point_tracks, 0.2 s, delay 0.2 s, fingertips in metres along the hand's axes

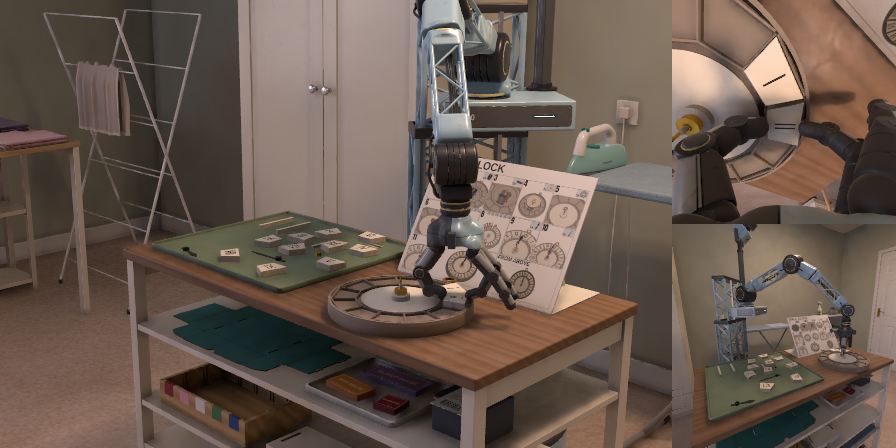R 244 150 1998, 4 97 25, 97 3 -25, 36, tips 0 -31 157, 30 112 167, 0 28 160, -30 112 167. Base. Camera 708, 0 -97 -26
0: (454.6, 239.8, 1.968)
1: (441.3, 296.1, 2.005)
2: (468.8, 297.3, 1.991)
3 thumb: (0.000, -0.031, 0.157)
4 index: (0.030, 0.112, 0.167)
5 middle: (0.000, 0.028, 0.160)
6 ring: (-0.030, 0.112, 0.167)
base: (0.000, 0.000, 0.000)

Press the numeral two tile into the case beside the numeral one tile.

0: (454.4, 247.2, 1.972)
1: (444.6, 303.4, 2.007)
2: (464.9, 304.4, 1.996)
3 thumb: (0.000, -0.028, 0.157)
4 index: (0.030, 0.115, 0.165)
5 middle: (0.000, 0.025, 0.159)
6 ring: (-0.030, 0.114, 0.165)
